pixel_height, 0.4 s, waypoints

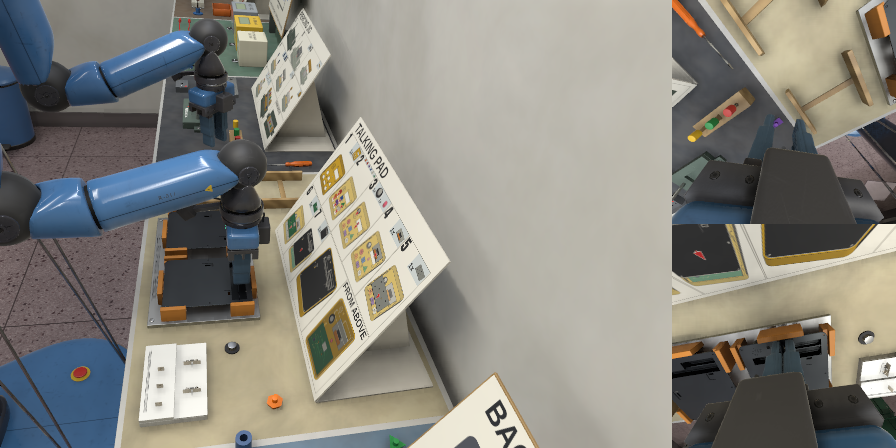R -96 624 685, 0 100 0, 20 0 -98, 6. L -213 562 1068, 3 100 1, -54 3 -84, 28. Base. Camera 667, 7 58 81, 99 -12 0

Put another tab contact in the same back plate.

R237270059500499500502 L214136106500501499500 B500501500
